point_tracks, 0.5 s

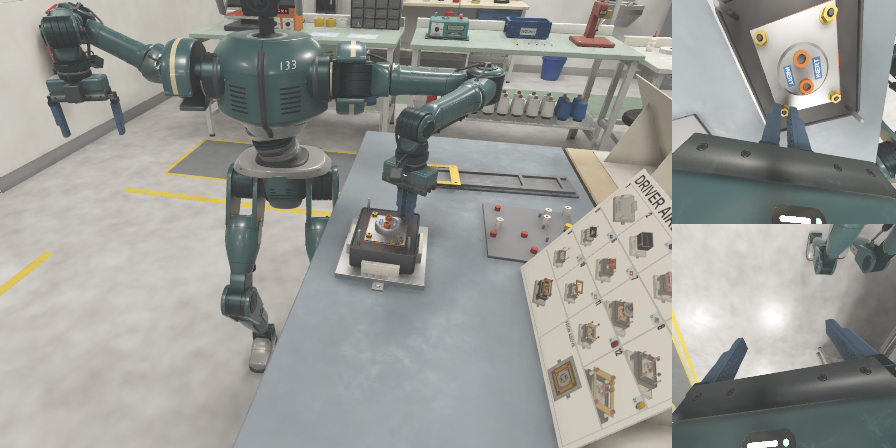R -560 -217 980, -1 83 56, 99 -8 12, 110. L 157 -25 965, -1 83 55, -74 -37 55, 10. Base. Camera 604, 1 -83 -56
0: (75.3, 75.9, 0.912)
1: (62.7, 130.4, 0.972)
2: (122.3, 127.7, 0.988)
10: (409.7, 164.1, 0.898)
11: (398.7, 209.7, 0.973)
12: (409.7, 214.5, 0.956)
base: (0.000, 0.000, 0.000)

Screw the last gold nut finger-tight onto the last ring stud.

0: (75.2, 76.0, 0.913)
1: (62.6, 130.5, 0.972)
2: (122.2, 127.8, 0.988)
10: (409.1, 164.2, 0.898)
11: (404.6, 210.0, 0.972)
12: (402.7, 214.4, 0.956)
